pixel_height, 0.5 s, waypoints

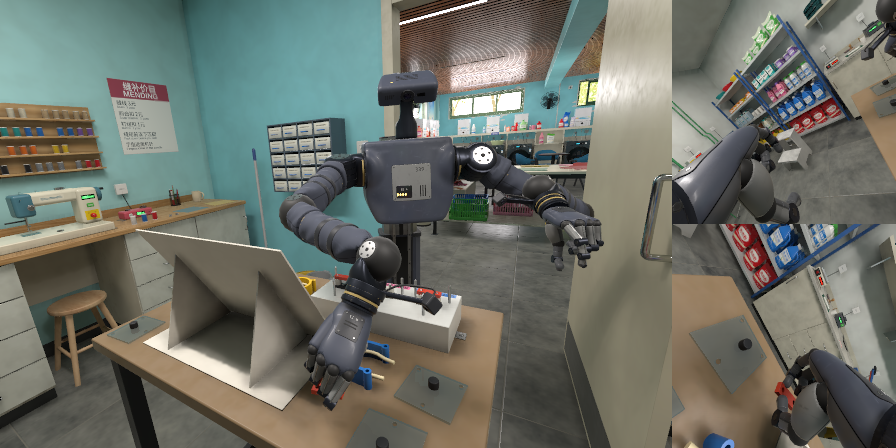R -32 370 396, -36 93 12, -32 0 -95, 4, tips 18 32 106, 18 60 108, 7 44 67, -10 41 60, -21 40 54. L 450 263 575, -7 89 -46, 12 46 88, 41, tips 15 -8 117, 15 -85 119, 6 -43 74, -10 -40 66, -21 -39 59. Base. Camera 415, -2 25 97, 100 7 0

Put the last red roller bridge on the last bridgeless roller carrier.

R357326095500506500496t500505498i501494496m500501496r499502496l500501498 L569264153500501500501t500500500i500500500m500500499r500500500l500500500 B500500501
